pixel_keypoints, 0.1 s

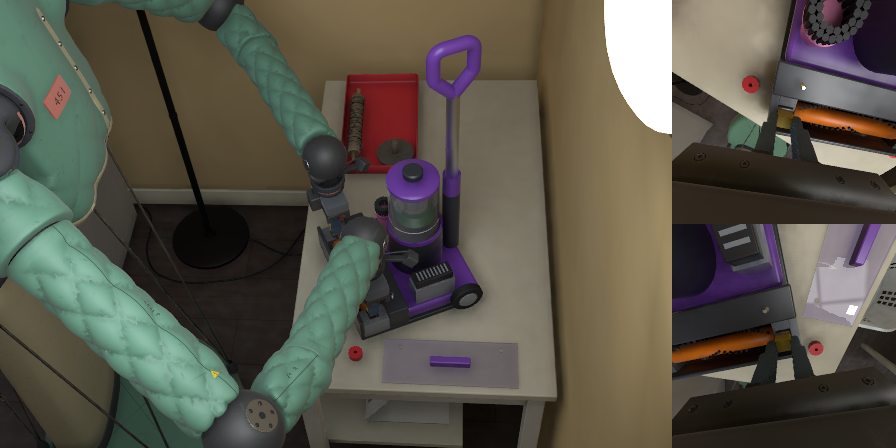R 69 158 1868, 8 62 78, 34 72 -61, 20. L -5 -1 2004, 8 62 78, 33 72 -61, 20. Base. Camera 1652, -8 -62 -78

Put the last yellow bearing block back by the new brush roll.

R530567502532612499535624505 L492444501499504504496494498 B500500500
